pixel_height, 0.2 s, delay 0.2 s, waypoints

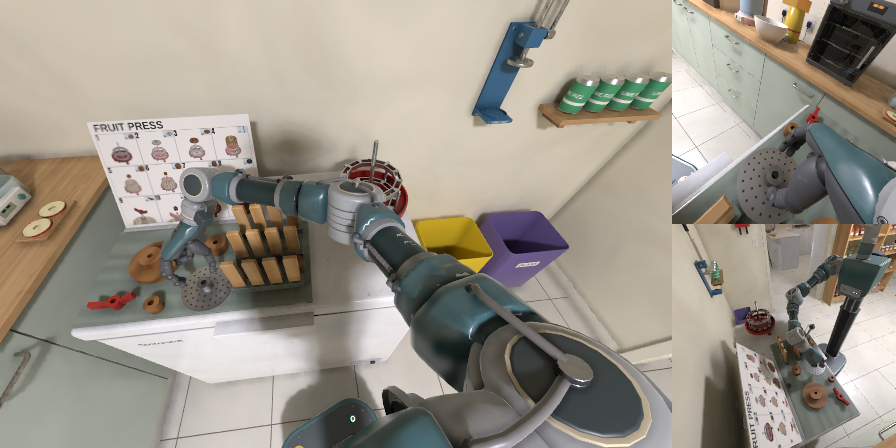R -329 540 288, 15 95 -26, -88 1 -47, 53, tips 15 13 124, 24 81 125, 6 81 125, -9 40 65, -21 39 60. Base. Camera 614, 0 77 63, 100 0 0

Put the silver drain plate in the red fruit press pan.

R197273071501501500501t500500500i500501500m500499500l499500500 B500499500
